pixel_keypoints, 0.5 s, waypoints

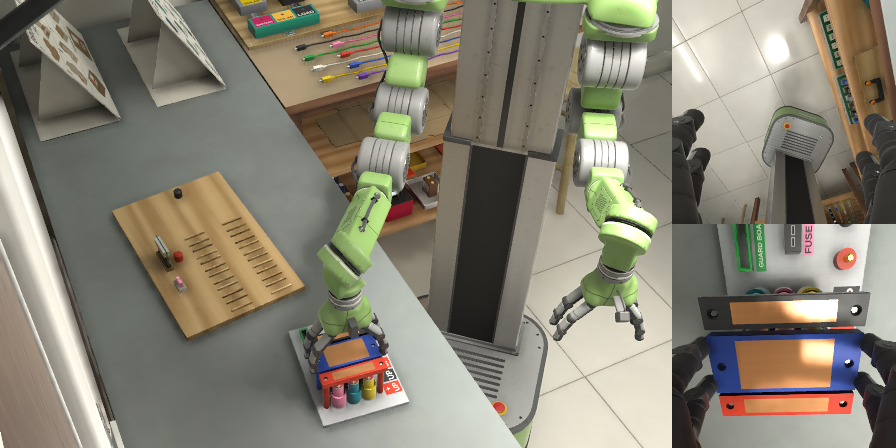R 17 239 1635, 1 72 70, 95 -22 22, 120, tips 19 -67 147, 18 69 146, -18 69 146, -18 -67 147. L 480 190 1600, 1 72 70, -100 0 1, 126, tips 18 74 147, 18 -74 147, -18 -74 147, -18 74 147. Base. Camera 1415, -1 -72 -70

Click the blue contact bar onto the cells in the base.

R508633508478707510540681507t500526503i500458503m500453502r500544501 L771587500718652500797652500 B500500500
